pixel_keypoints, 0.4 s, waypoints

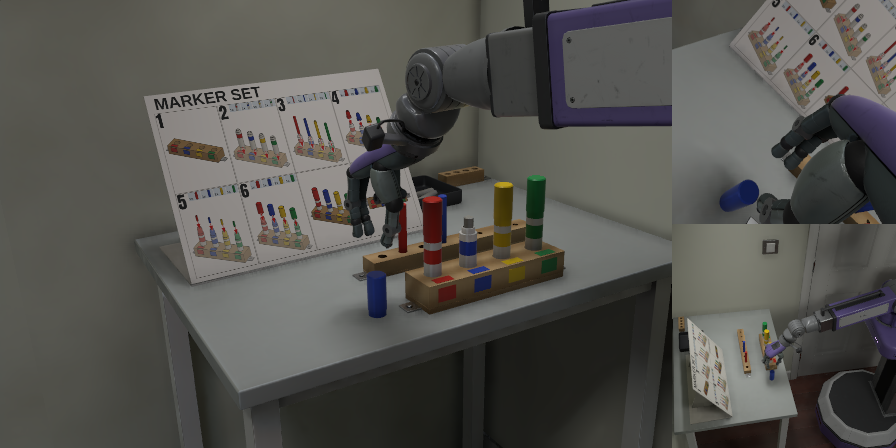R 49 9 896, 5 94 33, -56 -25 79, 33, tips 15 24 122, 24 73 123, 7 71 123, -9 31 78, -18 32 70. Base. Camera 425, -5 -94 -33

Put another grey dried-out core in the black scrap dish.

R569287498581435501558424495t500503500i500496500m500498499r500500498l501500500
